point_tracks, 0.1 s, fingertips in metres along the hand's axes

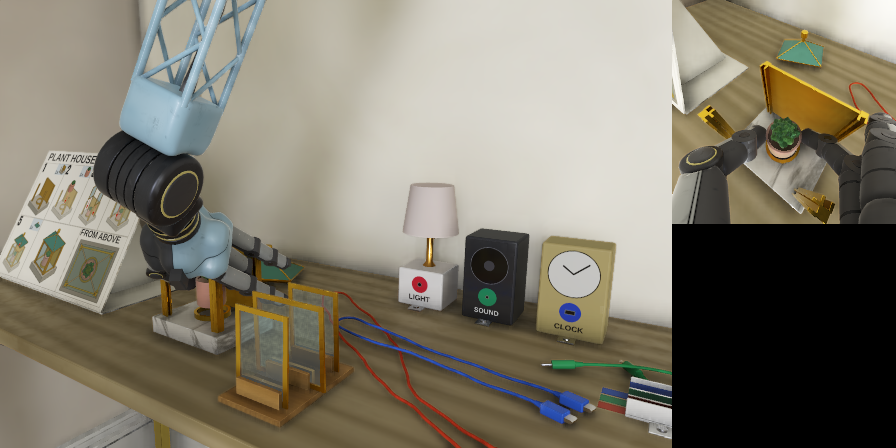R -193 86 771, 1 49 87, 100 1 -1, 41, tips 0 -34 176, 30 110 169, 0 31 178, -30 110 169. Camera 318, 0 -98 -19
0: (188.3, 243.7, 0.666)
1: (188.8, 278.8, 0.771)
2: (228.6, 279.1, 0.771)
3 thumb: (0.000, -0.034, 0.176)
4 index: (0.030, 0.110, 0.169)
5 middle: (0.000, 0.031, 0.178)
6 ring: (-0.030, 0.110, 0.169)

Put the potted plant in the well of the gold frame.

0: (188.4, 248.1, 0.667)
1: (194.0, 282.7, 0.772)
2: (224.0, 282.9, 0.771)
3 thumb: (0.000, -0.030, 0.175)
4 index: (0.030, 0.114, 0.166)
5 middle: (0.000, 0.024, 0.176)
6 ring: (-0.030, 0.114, 0.166)
